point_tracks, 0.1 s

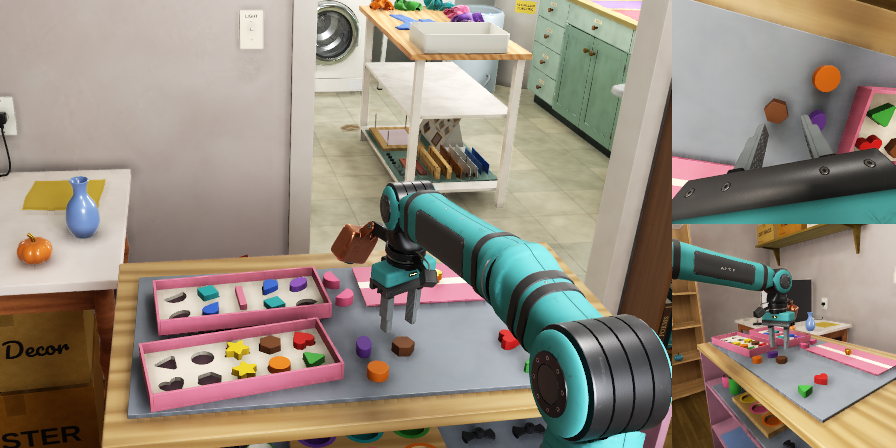R 111 172 1437, -5 90 44, -81 22 -54, 46. Base. Camera 852, 4 -90 -44
0: (403.5, 260.3, 1.384)
1: (411.7, 314.2, 1.455)
2: (383.1, 324.8, 1.418)
base: (0.000, 0.000, 0.000)

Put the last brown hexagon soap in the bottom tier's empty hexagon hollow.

0: (410.0, 268.4, 1.392)
1: (418.1, 321.6, 1.463)
2: (390.1, 332.4, 1.427)
